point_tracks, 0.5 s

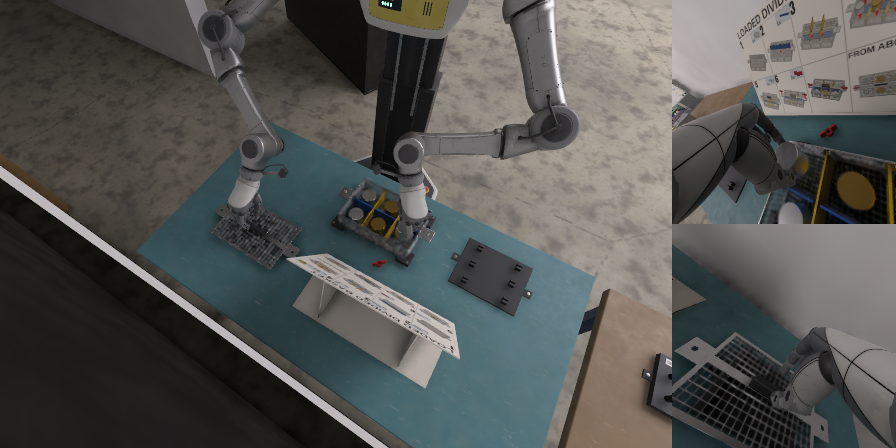R -258 -14 1068, 0 53 85, -54 71 -45, 16, tips 15 28 134, 17 73 136, 6 47 80, -11 43 71. L 199 8 1010, 3 48 87, -21 -85 48, 23, tips 14 -25 134, 17 -79 135, 7 -48 68, -11 -46 60. Base. Camera 1843, -3 -49 -87
0: (241.9, 195.1, 0.967)
1: (254.4, 214.4, 1.076)
2: (246.7, 222.8, 1.060)
3: (0.015, 0.028, 0.134)
4: (0.017, 0.073, 0.136)
5: (0.006, 0.047, 0.080)
6: (-0.011, 0.043, 0.071)
10: (410.4, 203.7, 0.906)
11: (401.4, 219.6, 1.021)
12: (405.9, 232.2, 1.000)
13: (0.014, -0.025, 0.134)
14: (0.017, -0.079, 0.135)
15: (0.007, -0.048, 0.068)
16: (-0.011, -0.046, 0.060)
base: (0.000, 0.000, 0.000)

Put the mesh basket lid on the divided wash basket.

0: (244.2, 201.2, 0.992)
1: (255.4, 220.5, 1.100)
2: (249.7, 226.7, 1.088)
3: (0.016, 0.034, 0.134)
4: (0.017, 0.068, 0.136)
6: (-0.011, 0.043, 0.072)
10: (407.9, 211.1, 0.943)
11: (400.4, 227.9, 1.054)
12: (403.2, 235.7, 1.041)
13: (0.018, -0.059, 0.122)
14: (0.021, -0.044, 0.123)
16: (-0.011, -0.045, 0.061)
base: (0.000, 0.000, -0.001)
